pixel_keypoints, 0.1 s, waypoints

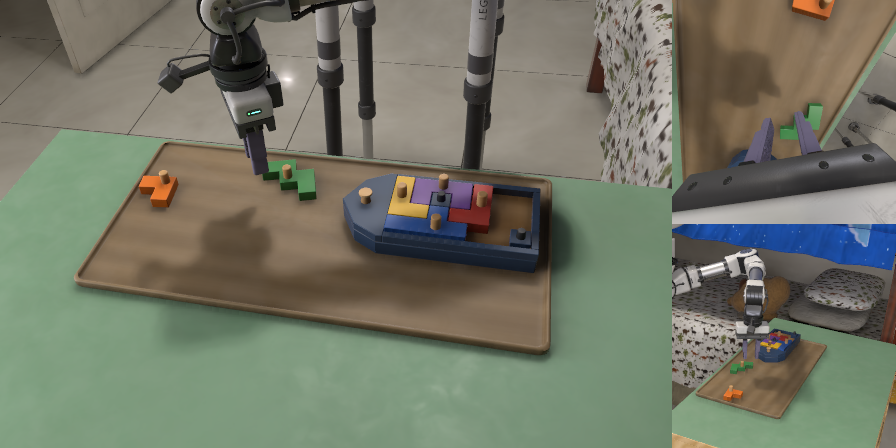R -108 -91 911, 7 72 69, -32 -64 70, 30. Camera 654, -6 -71 -70

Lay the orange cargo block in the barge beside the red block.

R352274521374404519367373519
